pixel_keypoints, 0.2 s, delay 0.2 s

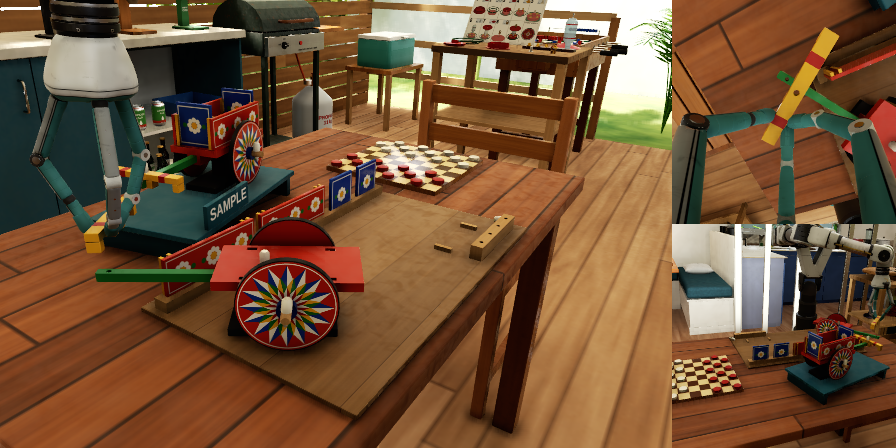R -255 3 605, -8 91 40, 100 6 6, 9, tips 0 -17 199, 5 7 196, -4 7 196. Base. Camera 410, 2 -91 -41

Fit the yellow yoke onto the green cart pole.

R255405524254555523272557522t500517495i490491494m510489494 B500500500
